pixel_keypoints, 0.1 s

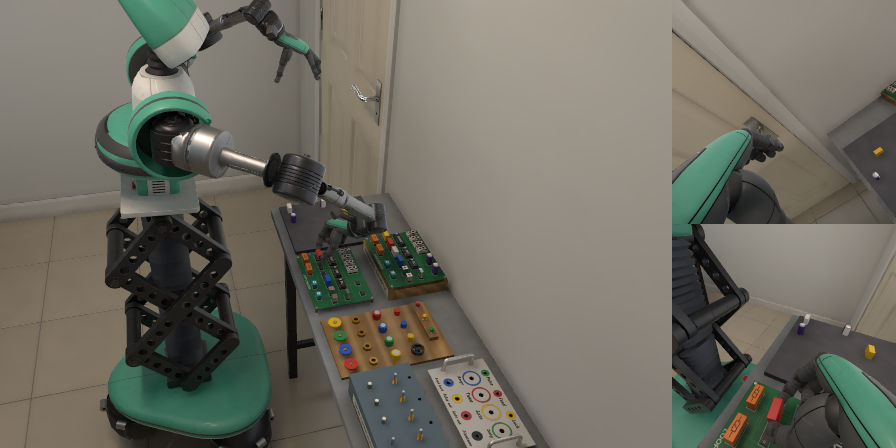R -40 77 1726, -48 79 38, -35 -57 75, 13, tips 15 27 124, 15 63 125, 7 45 63, -10 42 56, -22 42 51. L -112 -425 1816, -2 81 59, -96 14 -23, 96, tips 15 12 123, 21 -106 124, 4 -106 125, -13 -107 122, -28 -104 102. Base. Camera 1119, 2 -81 -59

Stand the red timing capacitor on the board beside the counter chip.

R513499501486548499485542494t501513497i502488496m500500500r500500500l500500500 L460219500 B500500500
